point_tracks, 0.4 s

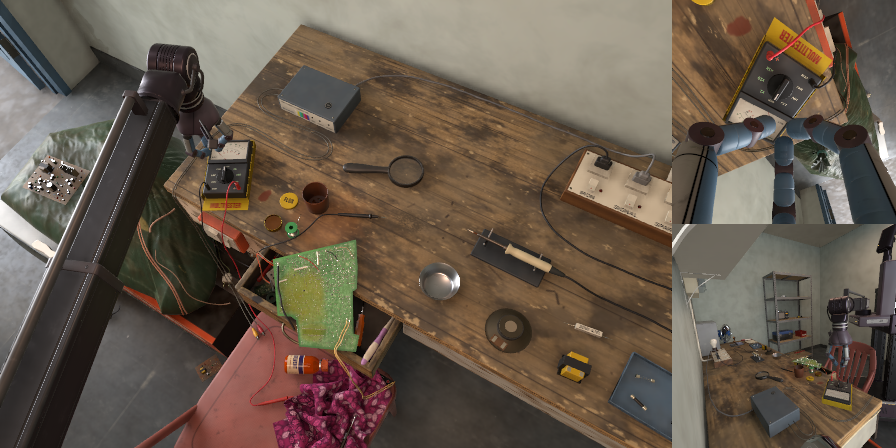R -274 -167 1158, 5 46 89, -100 3 4, 11, tips 0 -17 144, 10 6 143, -10 6 143. Camera 1059, -10 -46 -88
0: (192.9, 110.4, 1.051)
1: (215.6, 146.0, 1.157)
2: (201.6, 146.4, 1.158)
3: (0.000, -0.017, 0.144)
4: (0.010, 0.006, 0.143)
5: (-0.010, 0.006, 0.143)

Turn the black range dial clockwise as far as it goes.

0: (196.3, 117.0, 1.070)
1: (221.7, 151.3, 1.175)
2: (201.1, 151.9, 1.177)
3: (0.000, -0.021, 0.146)
4: (0.018, 0.010, 0.147)
5: (-0.018, 0.010, 0.147)
